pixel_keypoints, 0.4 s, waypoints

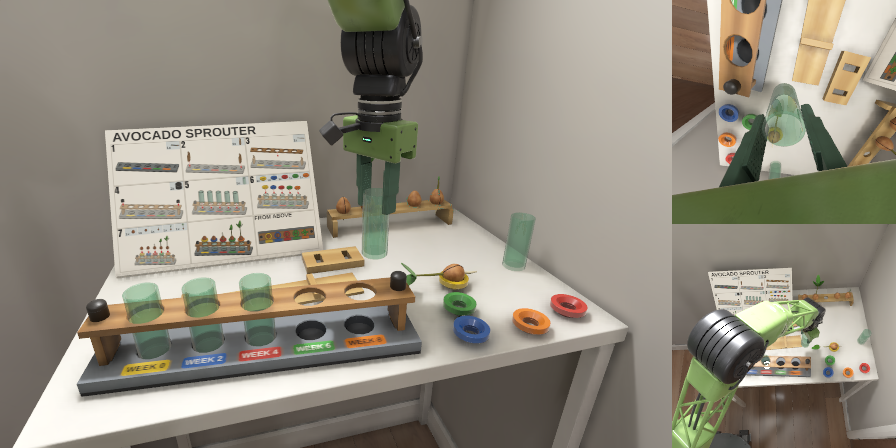R 65 -27 626, 1 91 41, -66 -30 69, 43. Base. Camera 402, -1 -92 -40

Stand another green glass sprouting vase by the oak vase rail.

R467387307482527322460508322 B500500500
